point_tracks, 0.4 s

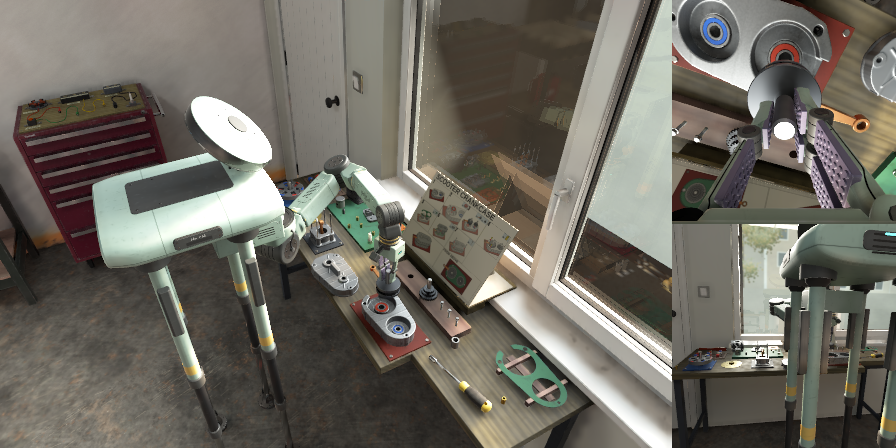R 172 167 1526, 5 80 60, -72 -39 57, 18. Base. Camera 1209, -4 -80 -60
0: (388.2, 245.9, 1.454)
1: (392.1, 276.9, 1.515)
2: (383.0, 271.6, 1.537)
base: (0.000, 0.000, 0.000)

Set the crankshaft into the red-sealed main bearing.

0: (383.3, 253.9, 1.449)
1: (385.0, 283.2, 1.515)
2: (380.2, 280.3, 1.527)
